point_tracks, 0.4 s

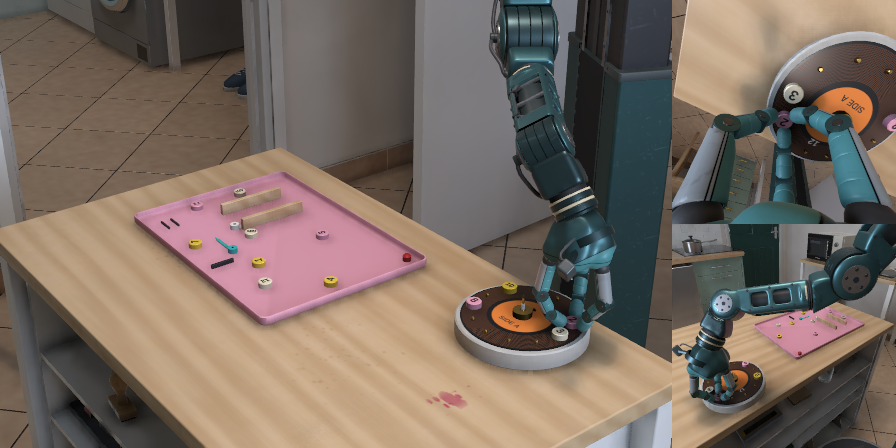R 328 127 1547, 2 89 45, -62 -34 71, 18, tips 0 -17 152, 15 9 152, -16 9 152. Base. Camera 860, -2 -89 -45
0: (578.9, 237.9, 1.493)
1: (582.9, 320.5, 1.534)
2: (561.6, 309.5, 1.561)
3: (0.000, -0.017, 0.152)
4: (0.015, 0.009, 0.152)
5: (-0.016, 0.009, 0.152)
base: (0.000, 0.000, 0.000)

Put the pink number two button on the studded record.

0: (579.1, 238.1, 1.493)
1: (583.0, 320.8, 1.534)
2: (561.8, 309.9, 1.560)
5: (-0.016, 0.010, 0.153)
